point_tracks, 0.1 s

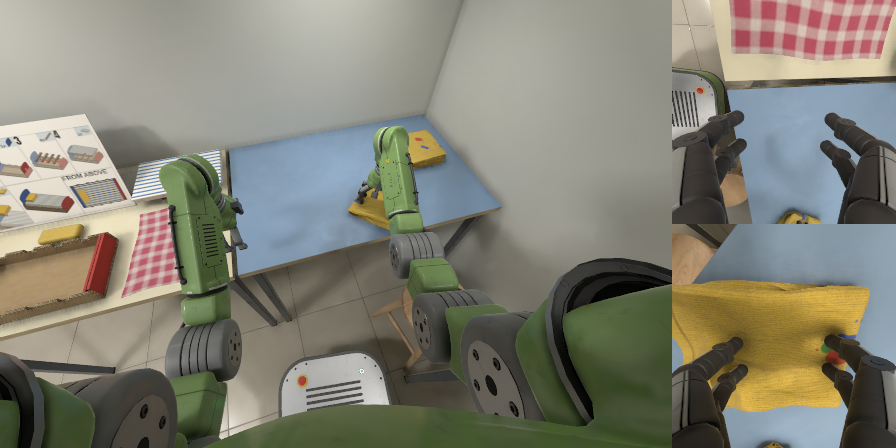R 147 -76 852, 0 55 83, -92 -33 22, 91, tips 18 -53 146, 18 54 147, -18 54 147, -18 -53 147. L -282 15 681, -5 38 92, -24 -90 36, 90, tips 18 53 146, 18 -53 147, -18 -53 147, -18 53 147. Base. Head -8 56. Camera 1470, 0 -56 -83
0: (382.2, 177.1, 0.752)
1: (392.1, 206.3, 0.840)
2: (362.0, 196.4, 0.865)
3: (0.018, -0.053, 0.146)
4: (0.018, 0.054, 0.147)
5: (-0.018, 0.054, 0.147)
6: (-0.018, -0.053, 0.147)
10: (217.6, 209.7, 0.570)
11: (232.8, 210.9, 0.701)
12: (236.2, 246.6, 0.661)
13: (0.018, 0.053, 0.146)
14: (0.018, -0.053, 0.147)
15: (-0.018, -0.053, 0.147)
16: (-0.018, 0.053, 0.147)
base: (0.000, 0.000, 0.000)
head: (-0.140, 0.978)

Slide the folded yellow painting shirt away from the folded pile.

0: (379.3, 179.6, 0.749)
1: (389.1, 210.2, 0.833)
2: (359.9, 197.5, 0.865)
4: (0.018, 0.054, 0.146)
5: (-0.018, 0.055, 0.146)
10: (217.7, 209.7, 0.570)
11: (232.9, 210.9, 0.701)
12: (236.3, 246.5, 0.661)
13: (0.019, 0.054, 0.147)
14: (0.018, -0.054, 0.146)
head: (-0.143, 0.978)
